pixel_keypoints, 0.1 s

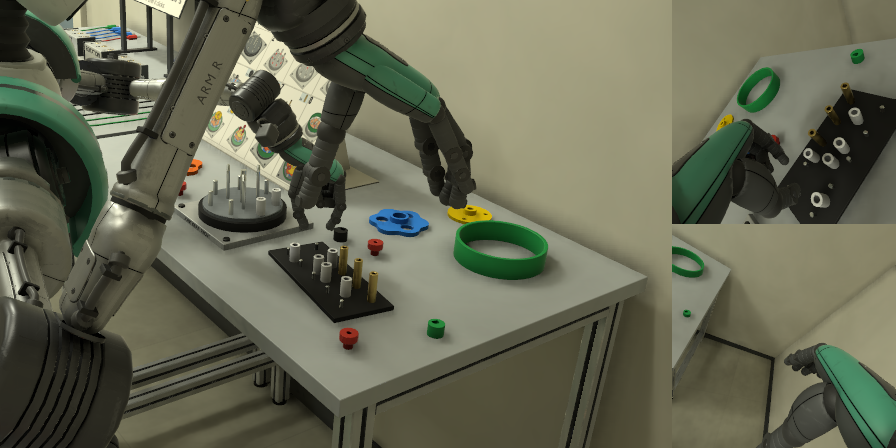R 33 -28 686, -7 91 41, 94 -8 32, 96, tips 15 -12 123, 21 106 124, 4 106 125, -13 107 122, -28 104 102. L -29 -4 1328, -7 91 42, -99 -3 -10, 14, tips 15 -26 124, 15 -68 126, 6 -44 74, -10 -40 66, -21 -39 60. Base. Camera 1469, 7 -91 -41

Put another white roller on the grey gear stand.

R554228500 L475389497462496496480498496t500500500i500500500m500500500r500500499l500500500 B500500500
